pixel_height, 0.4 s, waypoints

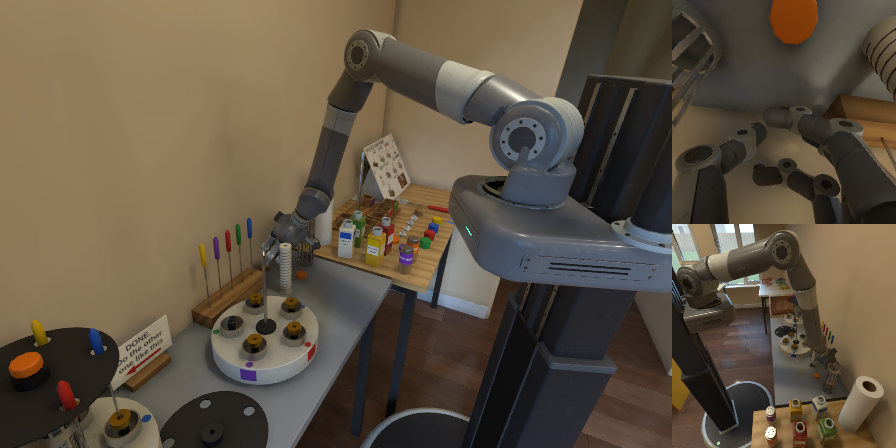R -175 617 1016, -50 85 17, -32 0 -95, 42, tips 0 -34 176, 30 -12 158, 0 32 178, -30 -21 142. Base. Camera 677, 2 44 90, 100 -5 0

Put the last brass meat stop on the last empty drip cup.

R266259038499500499501t500500500i500501500m500500500r500500500
